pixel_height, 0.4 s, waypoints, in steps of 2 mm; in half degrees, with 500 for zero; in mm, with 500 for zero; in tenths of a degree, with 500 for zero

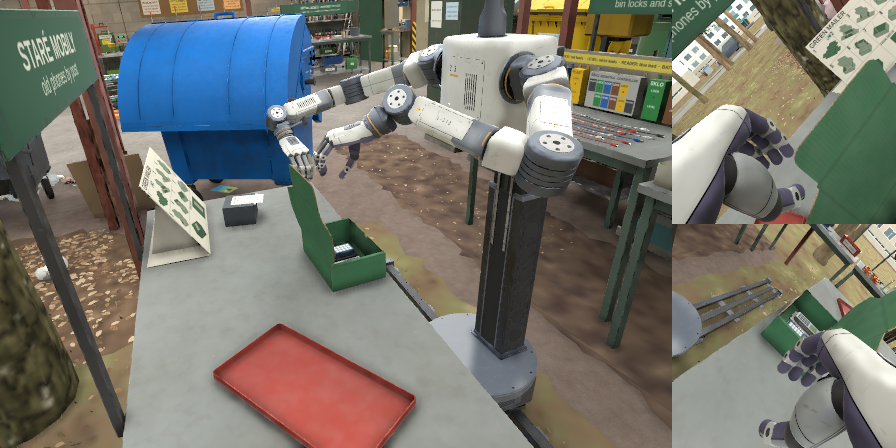R -144 532 1460, 8 99 -11, 57 -14 -81, 52, tips 15 13 124, 21 80 125, 4 80 126, -13 80 121, -28 83 109. L -28 360 1005, -32 95 2, 94 32 -9, 29, tips 15 -25 125, 21 -69 125, 4 -69 125, -13 -70 122, -27 -72 109. Base. Camera 1499, -3 45 89, 100 6 0

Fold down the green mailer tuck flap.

R303174484500500500501t500500500i500500500m500500500r500500500l500499500 L313168568501458496501t500500499i500500500m500500500r500500500l500500500 B500500500
